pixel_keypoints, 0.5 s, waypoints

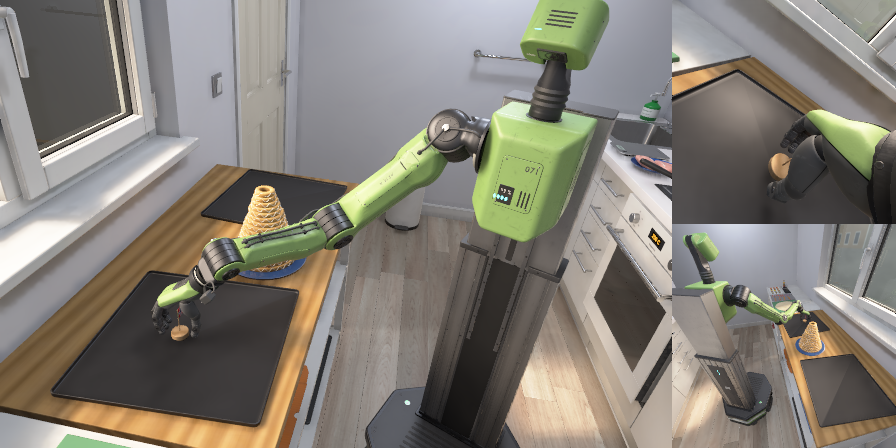R -348 234 1013, -8 88 48, -99 -13 8, 56, tips 15 12 124, 21 82 125, 4 82 125, -13 83 122. Base. Camera 758, 7 -87 -49

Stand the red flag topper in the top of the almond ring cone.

R338590500352658501334654499t500517500i500484500m500484500r500484500 B500500500
